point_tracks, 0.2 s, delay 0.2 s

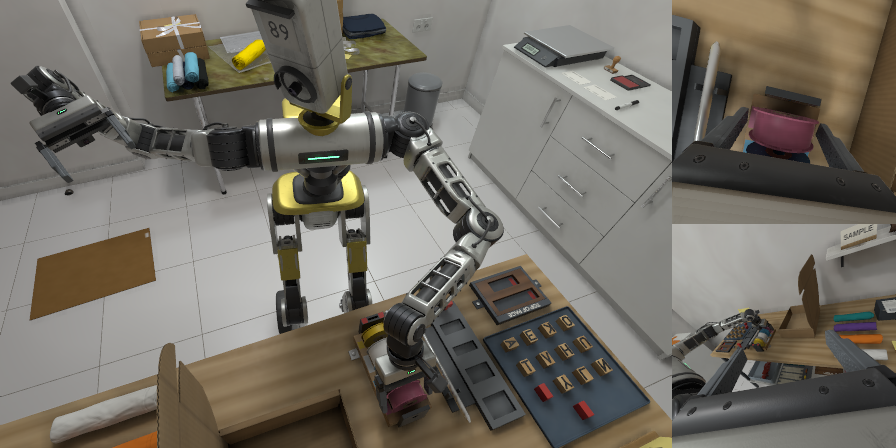R -441 -123 666, 66 71 -23, -74 58 -35, 110. L 147 363 758, 11 87 49, -94 25 -24, 95. Base. Camera 854, 1 -66 -75
0: (64.7, 114.8, 0.693)
1: (129.7, 139.3, 0.689)
2: (61.4, 175.3, 0.643)
10: (404.2, 356.3, 0.699)
11: (380.2, 405.4, 0.744)
12: (429.0, 385.5, 0.771)
base: (0.000, 0.000, 0.000)

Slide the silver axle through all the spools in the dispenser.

10: (410.1, 345.0, 0.658)
11: (384.2, 397.8, 0.703)
12: (435.6, 377.1, 0.730)
